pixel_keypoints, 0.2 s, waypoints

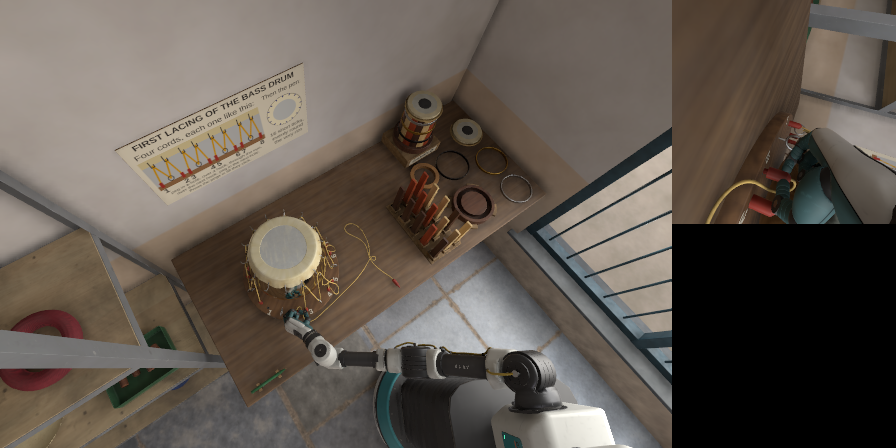R -150 326 1329, -2 -63 78, -100 1 -3, 1, tips 17 35 106, 18 57 108, 7 45 63, -10 43 56, -22 42 51. Base. Camera 1405, 3 -38 -92

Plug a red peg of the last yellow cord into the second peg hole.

R459666506462626506459626506t504523486i505479485m500500500r500500500l500500500 B500500500
